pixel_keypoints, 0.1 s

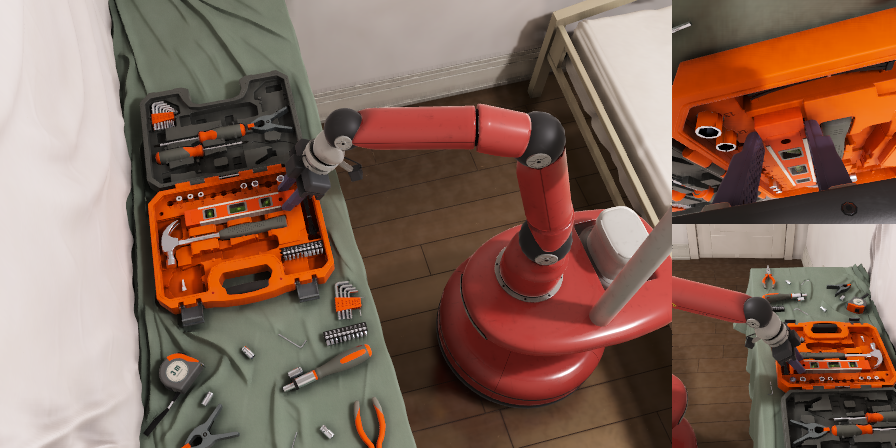R -101 -57 1399, -52 52 68, 21 85 -48, 37. Camera 1230, -3 -49 -87

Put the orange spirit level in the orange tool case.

R479406500447435503453479498
